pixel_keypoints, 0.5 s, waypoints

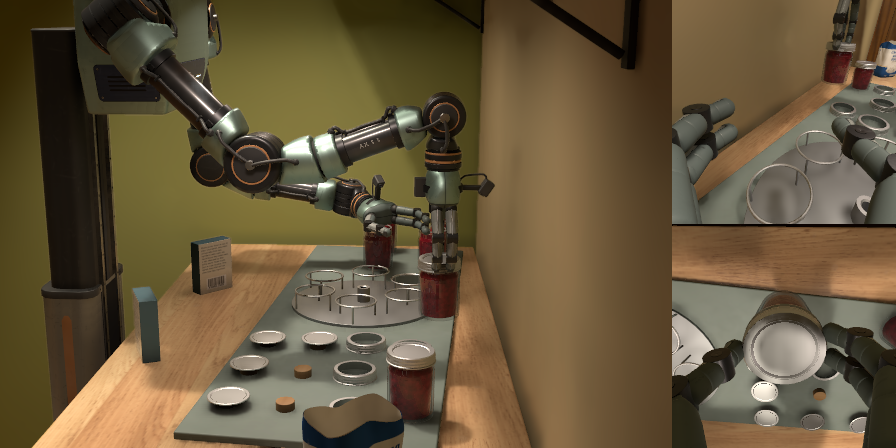R 175 53 1482, 1 97 24, -1 24 -97, 62, tips 0 -40 145, 12 38 147, -12 40 146. L 143 9 1830, 48 28 -83, -88 14 -46, 79, tips 0 49 145, 12 -47 146, -12 -47 146. Base. Camera 587, -1 -97 -23

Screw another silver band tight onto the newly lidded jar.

R590491436577594431602611443t500536489i500473493m500470493 L503463555522489561556476570t500501500i500499500 B500500500
